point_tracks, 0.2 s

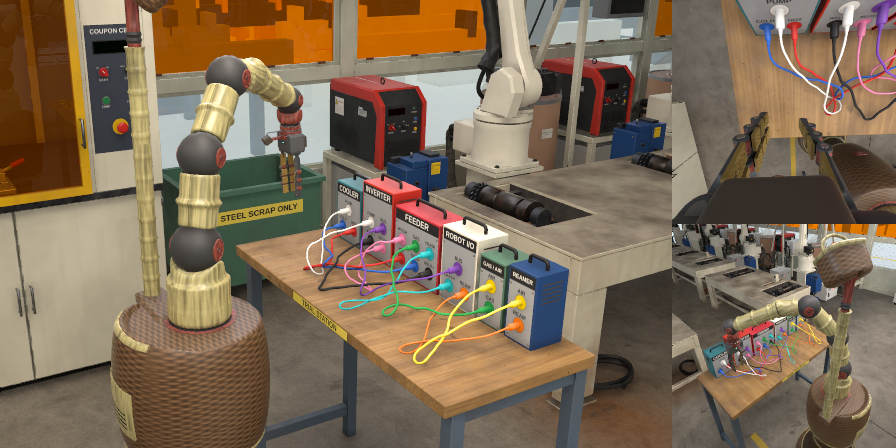R -133 -113 2510, 3 94 35, 51 29 -81, 49. Base. Camera 958, 1 -94 -34
0: (290.5, 149.8, 2.468)
1: (287.2, 184.2, 2.538)
2: (297.5, 189.7, 2.482)
base: (0.000, 0.000, 0.000)

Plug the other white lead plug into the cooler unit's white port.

done
